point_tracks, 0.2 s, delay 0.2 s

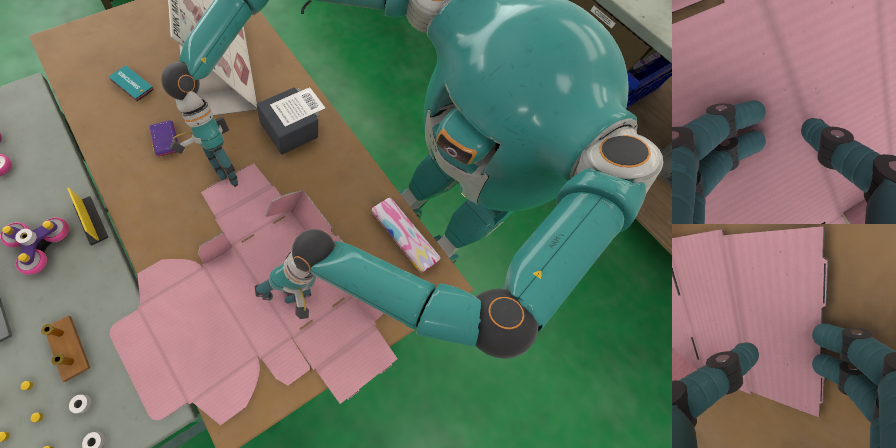R -253 -114 967, 25 74 63, -52 -44 73, 36, tips 0 -26 145, 12 27 147, -12 27 147. L -120 149 863, -36 45 82, -91 2 -41, 24, tips 0 21 145, 12 -21 147, -12 -20 147. Base. Camera 1678, 5 -41 -91
0: (205.5, 130.4, 0.892)
1: (232.4, 179.2, 0.946)
2: (224.6, 170.7, 0.987)
3: (0.000, -0.026, 0.145)
4: (0.012, 0.027, 0.147)
5: (-0.012, 0.027, 0.147)
10: (293.7, 274.0, 0.764)
11: (267.8, 294.5, 0.854)
12: (288.0, 292.7, 0.872)
13: (0.000, 0.021, 0.145)
14: (0.012, -0.021, 0.147)
15: (-0.012, -0.020, 0.147)
base: (0.000, 0.000, 0.000)

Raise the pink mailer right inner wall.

0: (205.9, 131.8, 0.877)
1: (231.9, 179.5, 0.940)
2: (226.0, 173.0, 0.969)
4: (0.012, 0.015, 0.144)
5: (-0.012, 0.016, 0.144)
10: (295.4, 277.2, 0.783)
11: (265.7, 297.4, 0.869)
12: (294.5, 294.6, 0.895)
14: (0.012, -0.039, 0.151)
15: (-0.012, -0.042, 0.151)
